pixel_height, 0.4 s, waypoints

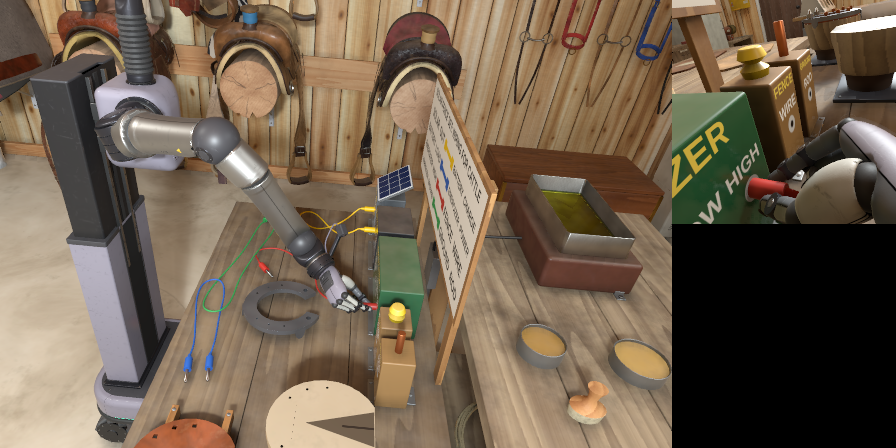R 118 695 764, 86 51 -6, -7 0 -100, 1, tips 9 30 103, 13 50 105, 6 38 53, -8 36 47. Base. Camera 759, 4 54 84, 100 -7 0

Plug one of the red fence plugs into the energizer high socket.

R369304063500498500499t509536478i509461474m500499501r500500500 B500500500
